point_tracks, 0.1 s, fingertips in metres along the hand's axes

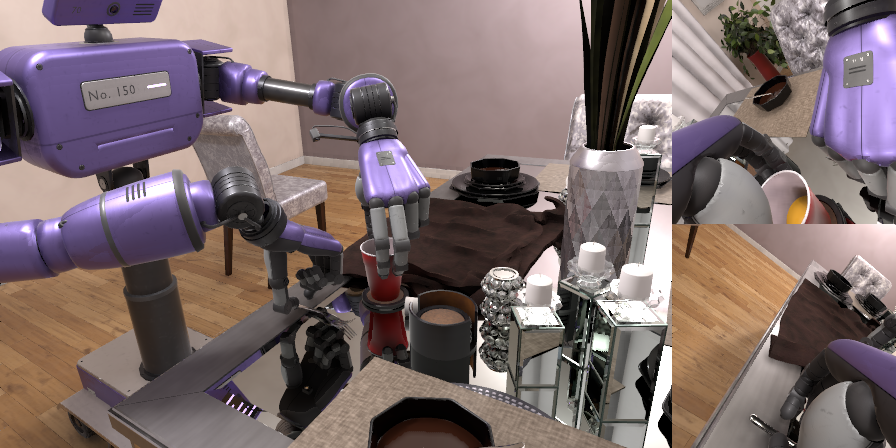R -73 175 1082, 8 93 37, 64 -33 70, 9, tips 29 57 196, 30 108 197, 11 76 130, -18 70 116, -37 69 104. L 101 64 1060, 8 93 36, -16 -35 92, 104, tips 26 -17 218, 41 -146 220, 11 -147 219, -17 -71 116, -38 -68 104. Camera 568, -8 -93 -37
0: (296.2, 252.9, 1.038)
1: (297.4, 304.6, 1.072)
2: (306.4, 298.8, 1.092)
3 thumb: (0.029, 0.057, 0.196)
4 index: (0.030, 0.108, 0.197)
5 middle: (0.011, 0.076, 0.130)
6 ring: (-0.018, 0.070, 0.116)
7 little: (-0.037, 0.069, 0.104)
10: (378.8, 200.2, 1.016)
11: (374.6, 241.5, 1.117)
12: (389.0, 264.6, 1.003)
13 thumb: (0.026, -0.017, 0.218)
14 index: (0.041, -0.146, 0.220)
15 middle: (0.011, -0.147, 0.219)
16 ring: (-0.017, -0.071, 0.116)
17 little: (-0.038, -0.068, 0.104)

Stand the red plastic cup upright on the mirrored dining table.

0: (296.4, 253.3, 1.038)
1: (297.7, 305.0, 1.073)
2: (306.6, 299.2, 1.093)
5 middle: (0.011, 0.076, 0.131)
6 ring: (-0.018, 0.071, 0.116)
10: (378.8, 200.2, 1.016)
11: (374.6, 241.4, 1.117)
12: (389.0, 264.6, 1.002)
13 thumb: (0.027, -0.017, 0.218)
14 index: (0.041, -0.147, 0.220)
15 middle: (0.011, -0.148, 0.219)
17 little: (-0.037, -0.068, 0.104)
